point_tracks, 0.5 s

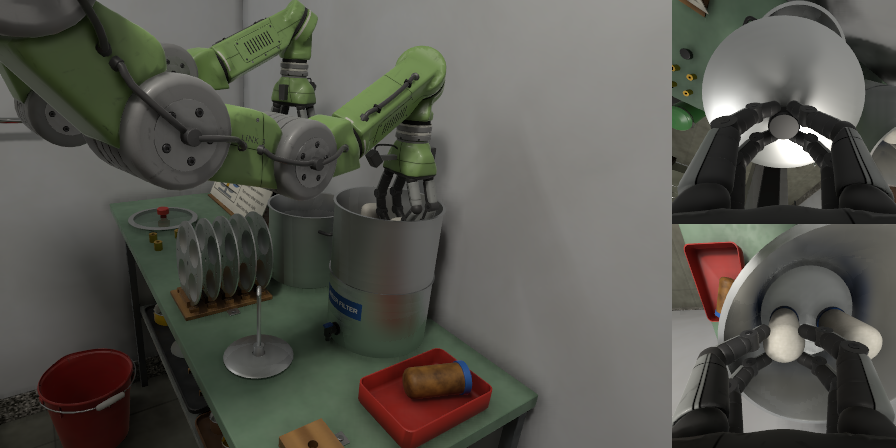R 121 -4 819, -6 93 36, -53 -33 78, 29, tips 19 -22 145, 18 23 146, -18 22 146, -18 -23 146. L -100 -177 1018, -7 93 36, 89 22 -40, 6, tips 19 10 145, 18 -12 145, -18 -13 145, -18 13 145. Base. Camera 1319, 6 -93 -36
0: (409.5, 155.8, 0.776)
1: (410.6, 225.3, 0.800)
2: (393.0, 216.4, 0.838)
3: (0.019, -0.022, 0.145)
4: (0.018, 0.023, 0.146)
5: (-0.018, 0.022, 0.146)
6: (-0.018, -0.023, 0.146)
10: (292.8, 89.7, 0.975)
11: (295.9, 145.5, 1.012)
12: (286.2, 143.8, 1.023)
13: (0.019, 0.010, 0.145)
14: (0.018, -0.012, 0.145)
15: (-0.018, -0.013, 0.145)
16: (-0.018, 0.013, 0.145)
base: (0.000, 0.000, 0.000)

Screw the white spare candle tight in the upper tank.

0: (409.7, 156.4, 0.776)
1: (397.0, 223.7, 0.805)
2: (405.5, 218.8, 0.832)
3: (0.018, 0.003, 0.134)
4: (0.019, -0.016, 0.125)
5: (-0.018, -0.016, 0.126)
6: (-0.018, 0.016, 0.126)
10: (292.5, 89.2, 0.974)
11: (294.6, 144.9, 1.013)
12: (287.1, 143.6, 1.021)
13: (0.015, -0.014, 0.131)
14: (0.029, 0.023, 0.122)
15: (-0.008, 0.025, 0.118)
16: (-0.007, -0.024, 0.120)
